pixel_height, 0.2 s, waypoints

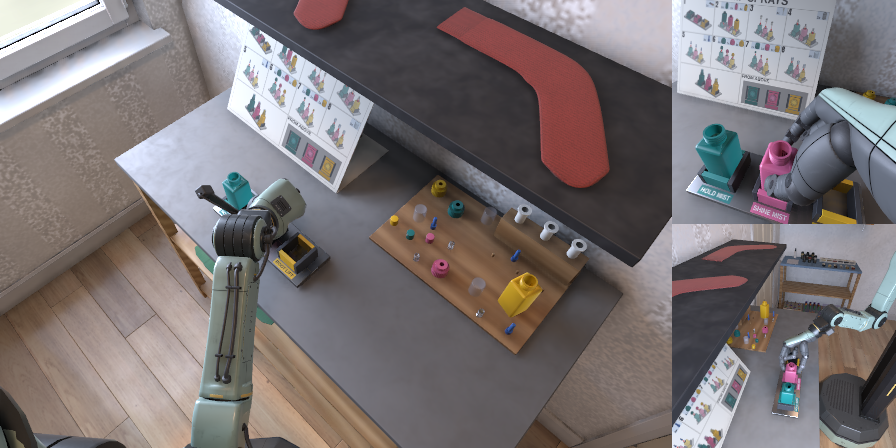R -157 785 559, -35 85 38, 72 -2 70, 27, tips 19 24 149, 19 86 150, 8 54 76, -13 51 67. Base. Camera 888, -1 83 55, 100 1 0

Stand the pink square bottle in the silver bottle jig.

R264204116500500500503t500497500i500503500m500500500r500499500 B500500500
